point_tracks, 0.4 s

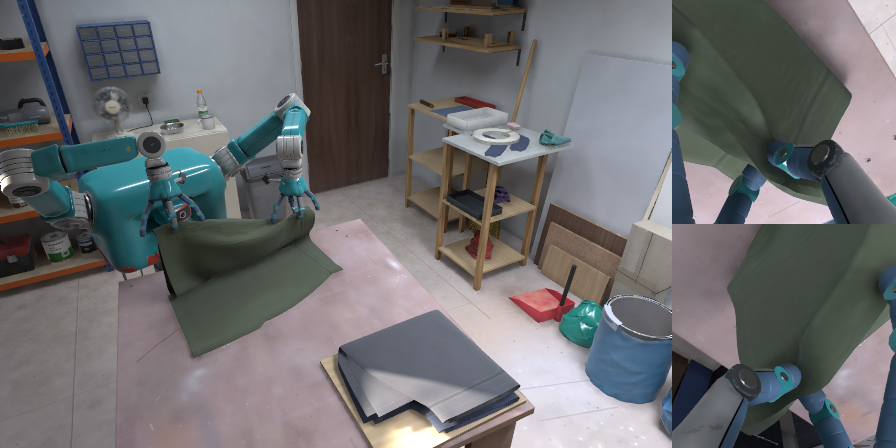R -427 3 1187, 15 94 29, 48 19 -85, 1, tips 0 5 119, 75 0 122, 0 19 121, -75 0 122. L -124 -31 1395, 4 88 48, -50 -40 77, 0, tips 0 -5 119, 75 0 122, 0 -19 120, -76 0 121. Base. Camera 1659, -4 -87 -48
0: (160.2, 179.7, 1.152)
1: (171.4, 223.4, 1.196)
2: (172.8, 225.0, 1.178)
3: (0.000, 0.005, 0.119)
4: (0.075, 0.000, 0.122)
5: (0.000, 0.019, 0.121)
6: (-0.075, 0.000, 0.122)
10: (291.5, 176.7, 1.337)
11: (293.3, 211.5, 1.403)
12: (296.1, 214.1, 1.387)
13: (0.000, -0.005, 0.119)
14: (0.075, 0.000, 0.122)
15: (0.000, -0.019, 0.120)
16: (-0.076, 0.000, 0.121)
base: (0.000, 0.000, 0.000)

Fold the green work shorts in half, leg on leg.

0: (169.5, 206.1, 1.126)
1: (180.2, 249.1, 1.175)
2: (181.8, 251.3, 1.158)
3: (0.000, 0.028, 0.096)
5: (0.000, -0.019, 0.089)
6: (-0.076, 0.000, 0.122)
10: (297.9, 190.6, 1.322)
11: (299.4, 225.2, 1.387)
12: (302.3, 227.9, 1.371)
13: (0.000, -0.028, 0.096)
15: (0.000, 0.018, 0.092)
